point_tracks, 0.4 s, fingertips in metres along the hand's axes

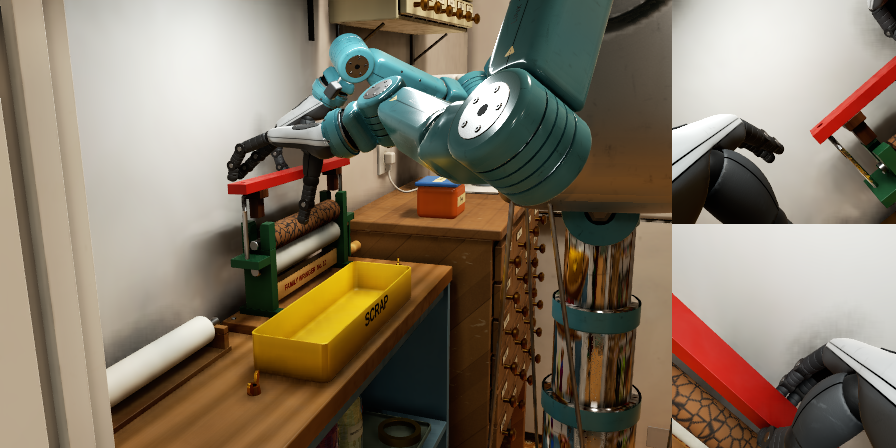R -70 -97 1201, 3 98 22, -91 -6 40, 28, tips 15 26 124, 21 69 125, 4 69 125. L -93 -43 943, -43 81 40, 81 54 -23, 96, tips 16 12 123, 21 -106 124, 4 -106 125. Base. Camera 412, -3 -97 -22
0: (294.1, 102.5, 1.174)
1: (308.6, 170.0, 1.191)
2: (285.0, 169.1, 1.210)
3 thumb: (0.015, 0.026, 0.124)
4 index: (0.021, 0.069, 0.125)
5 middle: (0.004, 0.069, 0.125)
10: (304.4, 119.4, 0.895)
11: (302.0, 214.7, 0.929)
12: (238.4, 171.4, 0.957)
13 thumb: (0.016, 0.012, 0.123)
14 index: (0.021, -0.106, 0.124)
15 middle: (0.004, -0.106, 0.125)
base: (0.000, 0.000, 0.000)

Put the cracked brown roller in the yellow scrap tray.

0: (293.6, 92.7, 1.171)
1: (304.5, 160.4, 1.190)
2: (288.3, 159.9, 1.203)
3 thumb: (0.017, 0.053, 0.115)
4 index: (0.020, 0.052, 0.120)
5 middle: (0.004, 0.059, 0.121)
10: (304.5, 119.4, 0.895)
11: (302.1, 214.7, 0.929)
12: (238.4, 171.4, 0.957)
14 index: (0.022, -0.105, 0.124)
15 middle: (0.004, -0.106, 0.126)
